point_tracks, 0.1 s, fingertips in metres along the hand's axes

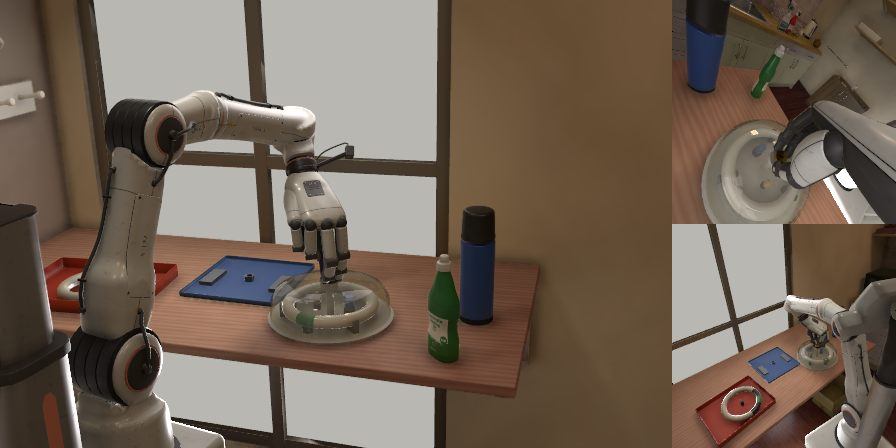R -14 91 1521, 4 95 31, 31 28 -91, 15, tips 20 48 176, 34 84 178, 8 84 178, -15 60 80, -31 60 72. Base. Camera 1433, -3 -95 -31
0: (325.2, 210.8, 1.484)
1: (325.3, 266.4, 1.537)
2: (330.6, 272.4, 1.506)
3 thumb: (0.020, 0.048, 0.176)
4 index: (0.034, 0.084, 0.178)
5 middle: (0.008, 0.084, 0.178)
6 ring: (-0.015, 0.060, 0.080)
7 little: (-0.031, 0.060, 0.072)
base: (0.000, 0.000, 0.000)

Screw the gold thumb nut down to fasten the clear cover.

0: (325.6, 210.7, 1.483)
1: (326.8, 267.6, 1.530)
2: (329.9, 271.1, 1.511)
3 thumb: (0.021, 0.054, 0.175)
4 index: (0.033, 0.082, 0.177)
5 middle: (0.008, 0.081, 0.177)
6 ring: (-0.015, 0.061, 0.079)
